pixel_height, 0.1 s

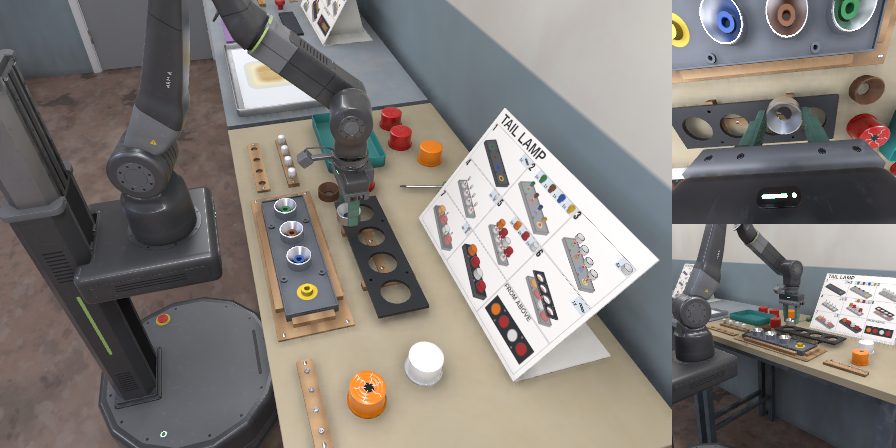R 27 680 758, 0 100 0, -25 0 97, 49. Base. Camera 760, 0 69 73, 100 0 0

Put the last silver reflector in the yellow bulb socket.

R336227080499500500495 B500500500
